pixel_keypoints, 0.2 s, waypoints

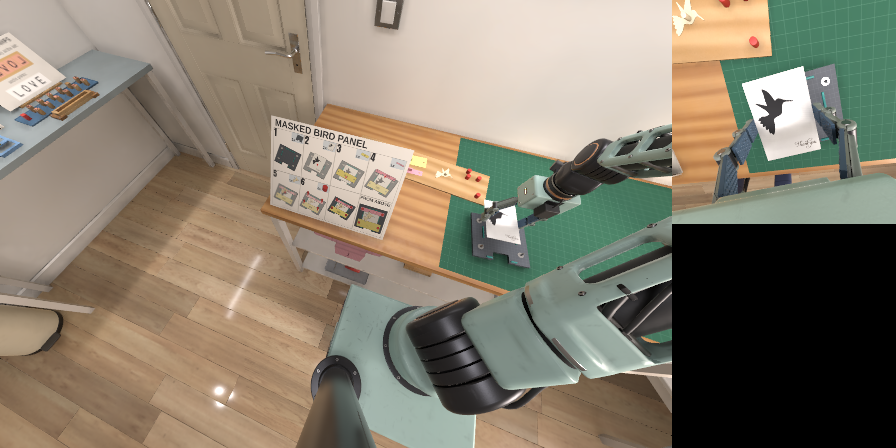R 509 -13 678, 3 37 93, 97 22 -11, 94. Base. Head 20 62. Camera 1514, 0 -47 -88

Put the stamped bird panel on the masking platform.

R704483514653501510689512513 B500500500
